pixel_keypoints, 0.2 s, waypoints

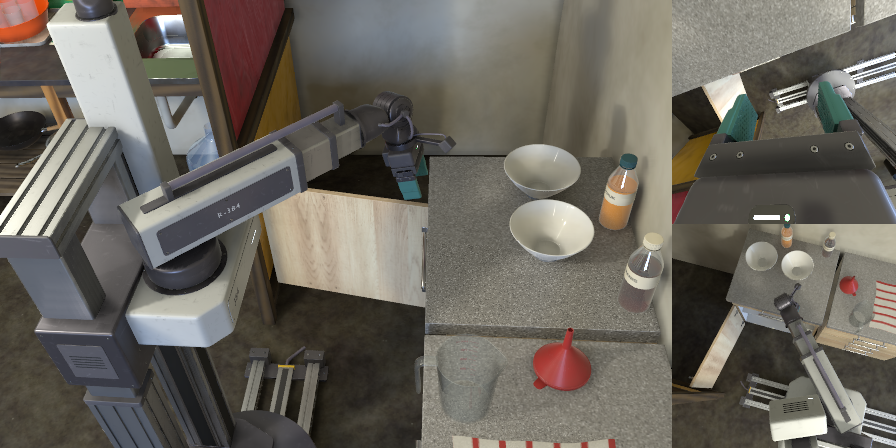R 174 -93 1492, 32 77 55, -26 63 -74, 76. Camera 2040, -9 -72 -69

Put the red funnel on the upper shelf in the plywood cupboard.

R583385466616439448604473451
